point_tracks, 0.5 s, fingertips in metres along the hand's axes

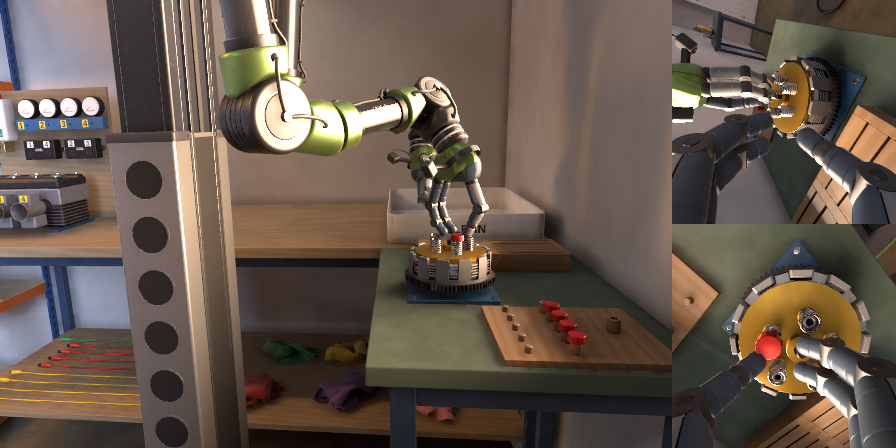R 218 7 888, 4 98 20, -67 -13 73, 23, tips 0 -24 146, 12 19 147, -12 15 146. L 201 -66 1038, 0 65 -76, -12 76 64, 20, tips 0 19 146, 12 -18 146, -12 -18 147. Base. Camera 1167, -3 -98 -20
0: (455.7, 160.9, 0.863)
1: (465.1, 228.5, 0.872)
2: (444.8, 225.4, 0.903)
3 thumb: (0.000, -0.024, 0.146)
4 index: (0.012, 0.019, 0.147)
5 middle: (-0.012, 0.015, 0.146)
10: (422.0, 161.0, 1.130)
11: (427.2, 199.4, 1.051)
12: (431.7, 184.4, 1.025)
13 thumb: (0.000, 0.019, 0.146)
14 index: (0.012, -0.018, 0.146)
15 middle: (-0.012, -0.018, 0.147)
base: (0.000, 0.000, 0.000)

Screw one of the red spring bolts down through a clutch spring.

0: (458.1, 162.0, 0.846)
1: (465.7, 230.9, 0.857)
2: (448.1, 228.0, 0.884)
3 thumb: (0.000, -0.015, 0.144)
4 index: (0.012, 0.019, 0.146)
5 middle: (-0.012, 0.017, 0.146)
10: (420.9, 160.6, 1.129)
11: (426.1, 199.1, 1.051)
12: (430.6, 183.9, 1.025)
13 thumb: (0.000, 0.020, 0.146)
14 index: (0.012, -0.017, 0.146)
15 middle: (-0.012, -0.019, 0.147)
